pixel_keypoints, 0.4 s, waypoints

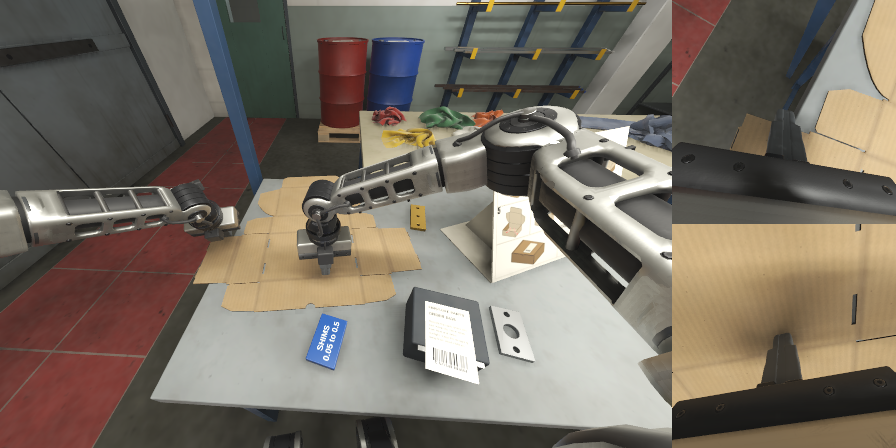R -25 110 547, 0 72 69, 99 -7 8, 0. L -308 24 634, -11 31 94, 97 -17 17, 0. Base. Head -8 44. Camera 473, 0 -72 -69

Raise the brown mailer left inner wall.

R487502500477556497501553503 L368477471399501479375507467 E500499
